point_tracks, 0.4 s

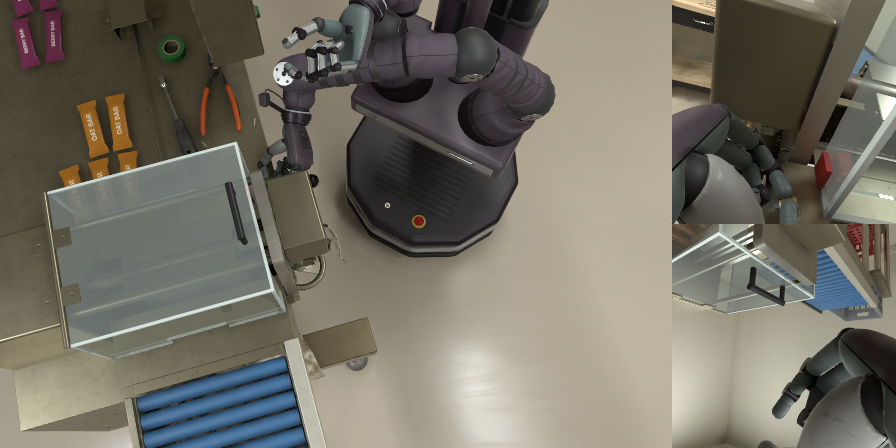R -71 -264 1028, -75 33 -57, 2 88 48, 9, tips 14 23 140, 15 60 140, 7 35 80, -9 32 70, -22 32 62. L -155 -90 1449, -61 62 50, -57 -78 26, 0, tips 17 -32 122, 17 -49 123, 7 -35 79, -9 -32 70, -22 -32 63. Camera 2383, -3 -30 -95
0: (346.5, 41.3, 1.097)
1: (289.3, 45.0, 1.021)
2: (290.3, 63.6, 1.035)
3: (0.014, 0.023, 0.140)
4: (0.015, 0.060, 0.140)
5: (0.007, 0.035, 0.080)
6: (-0.009, 0.032, 0.070)
7: (-0.022, 0.032, 0.062)
10: (296.6, 145.5, 1.390)
11: (262.5, 178.7, 1.452)
12: (267.3, 185.6, 1.446)
13: (0.017, -0.032, 0.122)
14: (0.017, -0.049, 0.123)
15: (0.007, -0.035, 0.079)
16: (-0.009, -0.032, 0.070)
17: (-0.022, -0.032, 0.063)

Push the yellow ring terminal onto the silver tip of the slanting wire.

0: (346.1, 41.3, 1.097)
1: (288.9, 45.2, 1.021)
2: (289.9, 63.5, 1.035)
3: (0.014, 0.023, 0.139)
4: (0.015, 0.061, 0.141)
10: (295.8, 144.8, 1.388)
11: (261.6, 177.7, 1.450)
12: (266.4, 184.7, 1.445)
13: (0.017, -0.035, 0.120)
14: (0.018, -0.045, 0.120)
15: (0.007, -0.035, 0.074)
16: (-0.009, -0.032, 0.065)
17: (-0.022, -0.032, 0.059)
